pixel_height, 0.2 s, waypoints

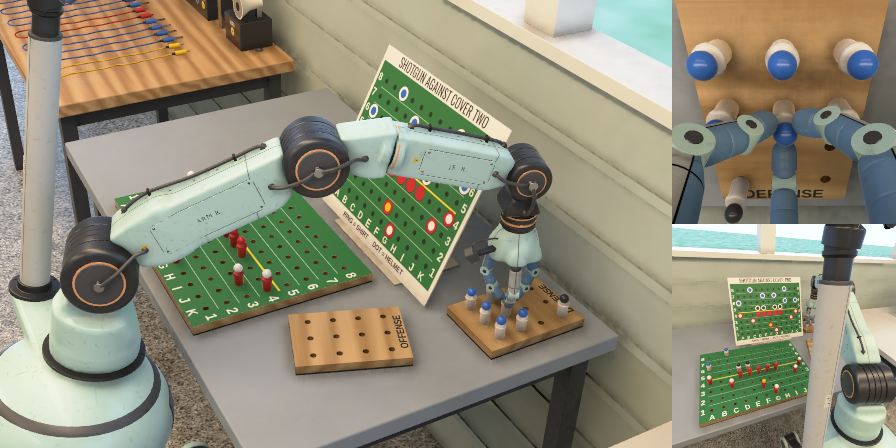R 311 1027 1351, 0 100 0, 5 0 100, 14, tips 0 -14 147, 13 7 147, -14 8 147. Base. Camera 1092, 0 55 84, 100 -1 0

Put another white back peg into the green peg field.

R507296062500500500486t500511494i484491490m516491491 B500500500
